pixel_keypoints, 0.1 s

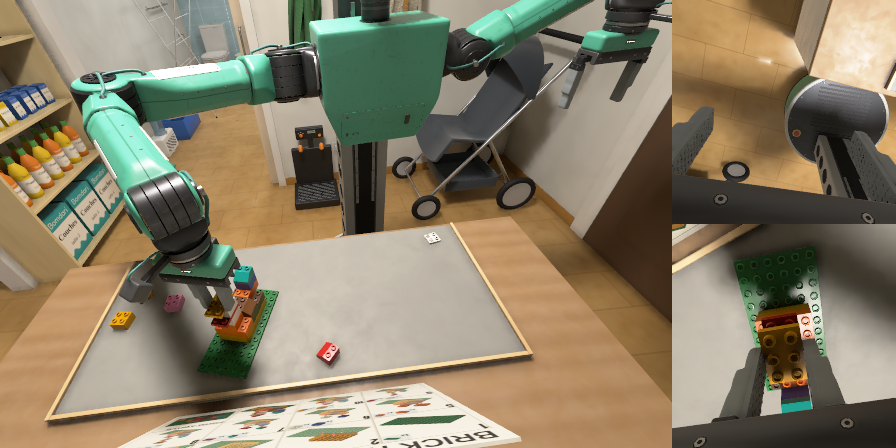R -206 134 533, 7 76 64, -98 -5 18, 31. L 530 -261 637, 6 76 65, -98 16 -9, 110. Base. Camera 567, -7 -76 -65

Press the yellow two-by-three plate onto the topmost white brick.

R358541507393614508372611504 L784211500 B500500500
